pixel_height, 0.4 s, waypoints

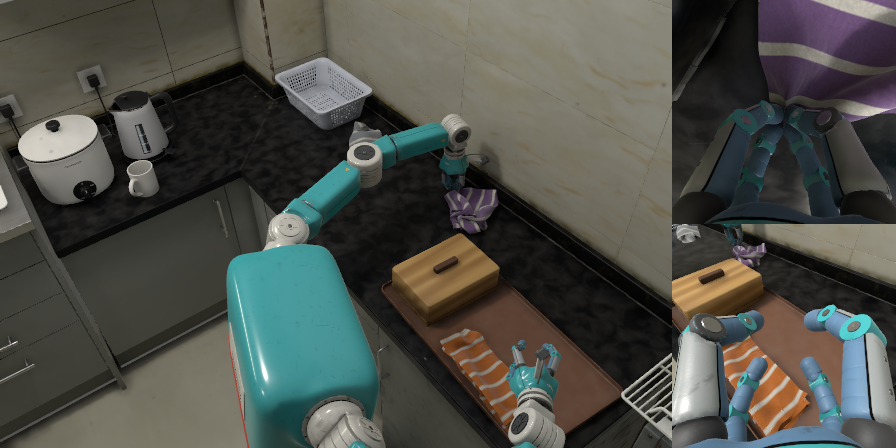R 316 1043 691, 23 31 92, 63 68 -38, 47, tips 0 -30 123, 31 0 123, 0 31 123, -30 0 123. L 274 1224 1430, 4 100 4, 54 1 -84, 3, tips 0 8 123, 8 0 124, 0 -8 124, -7 0 124. Base. Camera 1259, -5 69 72, 100 7 0

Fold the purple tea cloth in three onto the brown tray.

R531355215500500500501t500500500i500500500m500500500r500500500 L452177080502498495497t500465468i456500449m500545448r541500450 B500500500
